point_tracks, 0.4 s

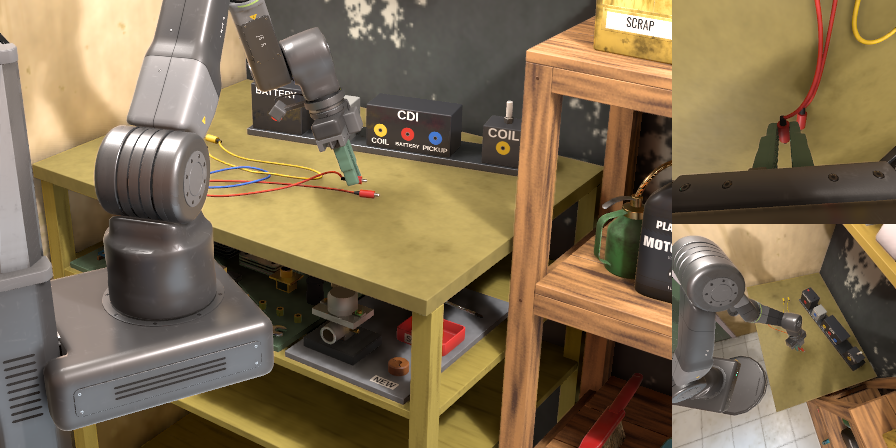R 28 -83 1921, 33 87 36, 17 -43 89, 12. Base. Camera 811, -1 -90 -43
0: (328.2, 110.8, 1.878)
1: (350.0, 178.1, 1.907)
2: (353.0, 170.8, 1.935)
base: (0.000, 0.000, 0.000)

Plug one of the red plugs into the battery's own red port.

0: (312.2, 88.4, 1.891)
1: (330.7, 152.3, 1.941)
2: (329.4, 147.3, 1.959)
